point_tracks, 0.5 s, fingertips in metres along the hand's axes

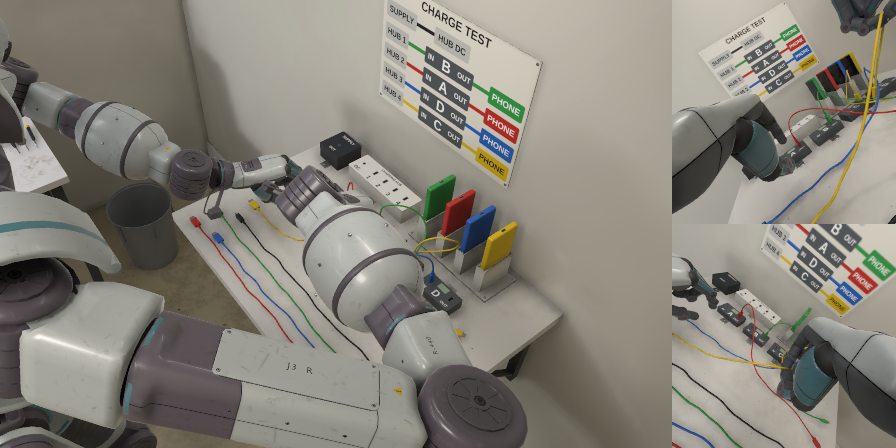R 21 40 1203, 0 68 73, 68 -54 50, 0, tips 24 49 132, 28 64 135, 9 56 78. L -91 -68 1415, 53 41 74, -76 61 21, 15, tips 21 -33 153, 23 -83 155, 8 -54 93. Base. Camera 1882, 0 -69 -73
0: (346.4, 199.8, 1.115)
1: (342.3, 246.3, 1.198)
2: (349.1, 240.6, 1.208)
3 thumb: (0.024, 0.049, 0.132)
4 index: (0.028, 0.064, 0.135)
5 middle: (0.009, 0.056, 0.078)
10: (263.4, 168.8, 1.326)
11: (289.8, 198.2, 1.419)
12: (301.3, 188.7, 1.412)
13 thumb: (0.021, -0.033, 0.153)
14 index: (0.023, -0.083, 0.155)
15 middle: (0.008, -0.054, 0.093)
base: (0.000, 0.000, 0.000)

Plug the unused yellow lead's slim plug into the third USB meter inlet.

0: (333.4, 176.5, 1.093)
1: (330.1, 225.6, 1.175)
2: (337.1, 220.0, 1.185)
3 thumb: (0.025, 0.055, 0.130)
4 index: (0.029, 0.058, 0.132)
5 middle: (0.009, 0.055, 0.079)
10: (263.3, 168.8, 1.326)
11: (289.7, 198.3, 1.419)
12: (301.3, 188.7, 1.412)
13 thumb: (0.022, -0.033, 0.153)
